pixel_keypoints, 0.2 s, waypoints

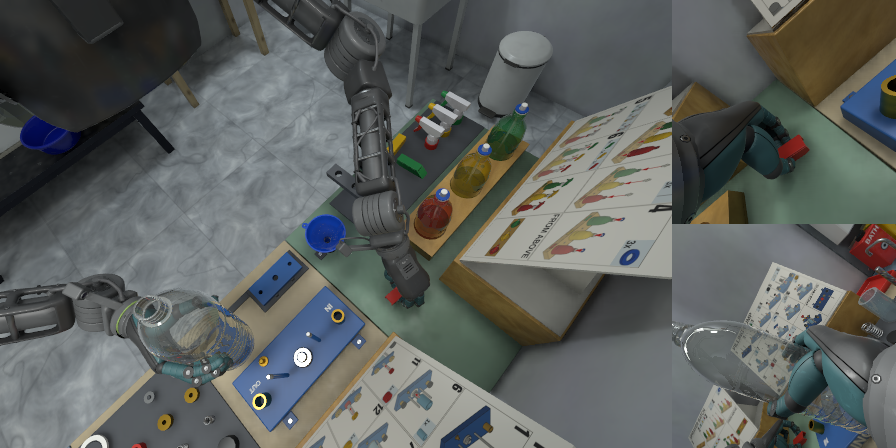R -182 158 466, 95 -31 -5, 27 89 -35, 74, tips 12 3 124, 21 92 125, 4 92 125, -12 95 122. L 140 145 687, 8 41 91, -59 -71 37, 18, tips 16 -30 124, 24 -64 125, 6 -63 125, -10 -40 63. Base. Camera 710, -9 -41 -91

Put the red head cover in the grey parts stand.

R303693498374618493381700504t502523499i500486500m501492500r501498500 L569575489559591487567603495t502481494i498509497m499509496r500500498 B500500500
